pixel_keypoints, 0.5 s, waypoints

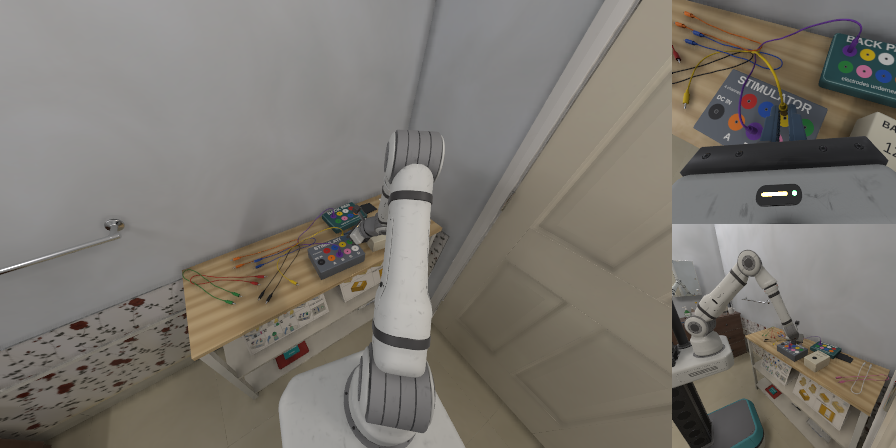R 36 53 942, -59 26 76, 54 -58 61, 11. Base. Head -18 43. Camera 793, 0 -73 -68

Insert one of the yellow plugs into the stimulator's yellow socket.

R527513515507525518508521509
